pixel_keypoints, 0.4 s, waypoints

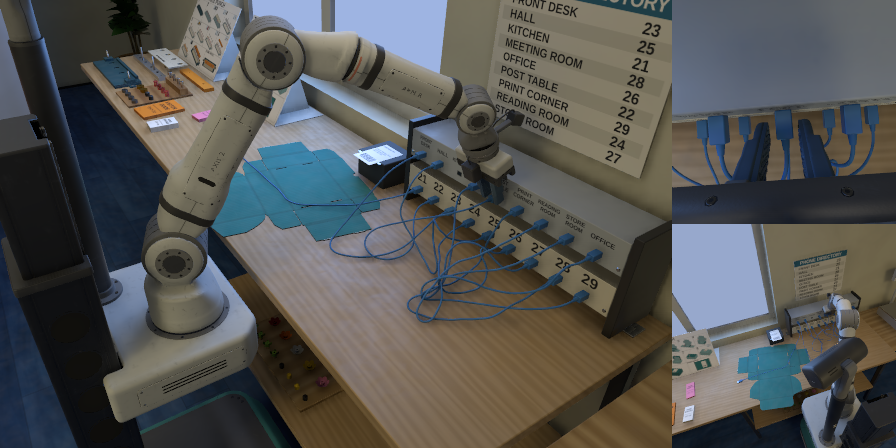R 322 -61 1154, 35 64 68, 53 46 -71, 25. Base. Camera 745, 0 -84 -55

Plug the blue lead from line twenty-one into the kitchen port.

R621372491625430492641443492 B500500500
